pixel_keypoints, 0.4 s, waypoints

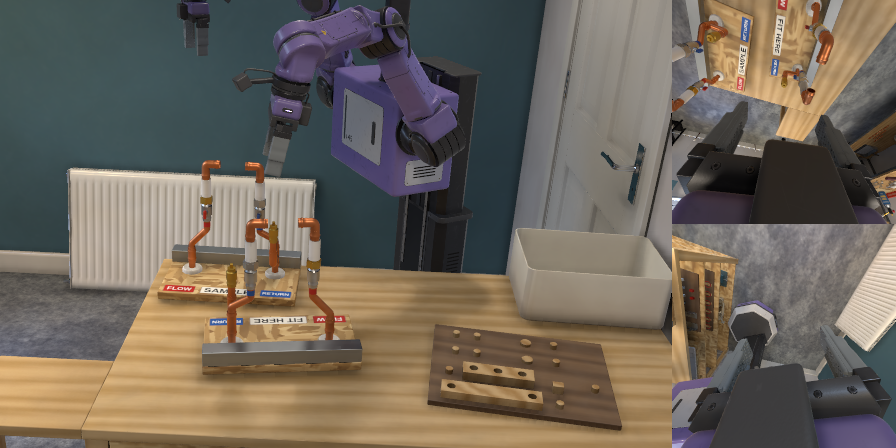R -376 -476 2151, -4 91 41, -46 -38 80, 94. L -116 -119 1464, -25 89 37, 11 40 -91, 94. Base. Camera 878, 4 -91 -41

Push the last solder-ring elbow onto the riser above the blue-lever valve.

R359167500 L458301514445410513442377515 B500500500
